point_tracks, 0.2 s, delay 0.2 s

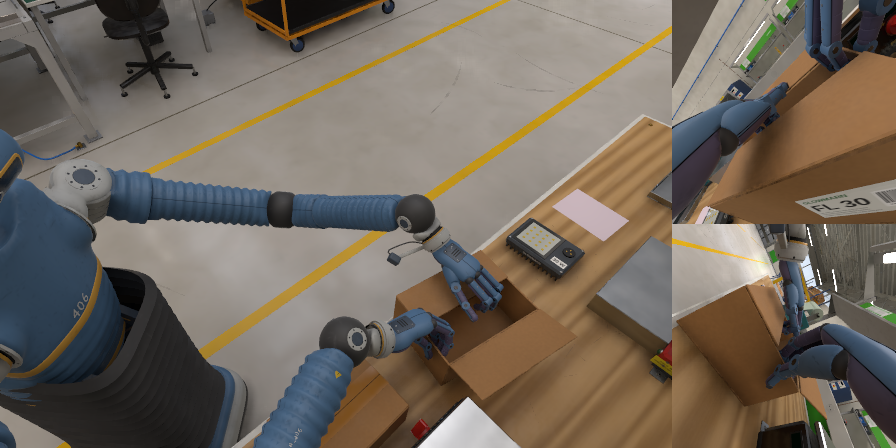R 193 254 867, 54 60 58, 71 -70 7, 7, tips 15 30 144, 23 52 142, 6 53 142, -10 53 138. L 290 178 964, 31 80 52, -64 -23 74, 0, tips 73 -110 90, 22 -80 120, 5 -84 128, -13 -77 122. Camera 922, -4 -65 -76
0: (403.6, 320.1, 0.798)
1: (425.6, 352.9, 0.867)
2: (435.0, 343.2, 0.868)
3: (0.015, 0.030, 0.144)
4: (0.023, 0.052, 0.142)
5: (0.006, 0.053, 0.142)
6: (-0.010, 0.053, 0.138)
10: (455.1, 262.0, 0.902)
11: (460.0, 300.5, 0.971)
12: (467.6, 303.7, 0.956)
13: (0.073, -0.110, 0.090)
14: (0.022, -0.080, 0.120)
15: (0.005, -0.084, 0.128)
16: (-0.013, -0.077, 0.122)

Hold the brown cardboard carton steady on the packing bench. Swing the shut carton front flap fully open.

0: (403.6, 320.7, 0.799)
1: (426.8, 352.1, 0.868)
2: (433.6, 345.0, 0.870)
3: (0.015, 0.035, 0.144)
4: (0.023, 0.049, 0.142)
5: (0.006, 0.050, 0.141)
6: (-0.010, 0.050, 0.137)
10: (450.5, 255.2, 0.908)
11: (455.6, 293.9, 0.977)
12: (463.1, 297.0, 0.962)
